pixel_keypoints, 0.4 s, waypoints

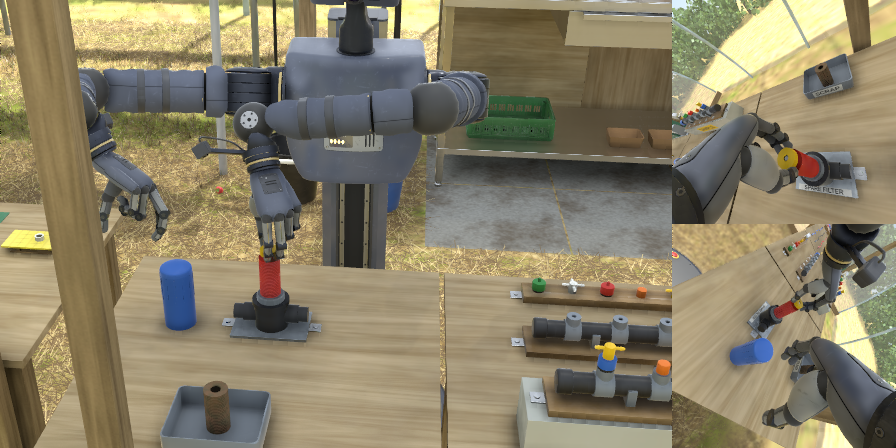R -358 9 1483, -12 97 22, 99 13 -5, 79, tips 15 -1 124, 23 94 125, 6 94 125, -10 40 66, -21 39 60. L -118 44 1495, 0 87 49, -38 -45 81, 24, tips 15 -26 125, 24 -65 126, 6 -65 126, -10 -40 64, -21 -39 58. Base. Camera 930, 0 -87 -49

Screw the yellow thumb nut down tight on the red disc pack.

R300405500270500500322511500t500501500i500500500m500500500r500500499l500500500 L430445500436531495428541505t502474491i498513496m499512494r500500496l501499496 B500500500
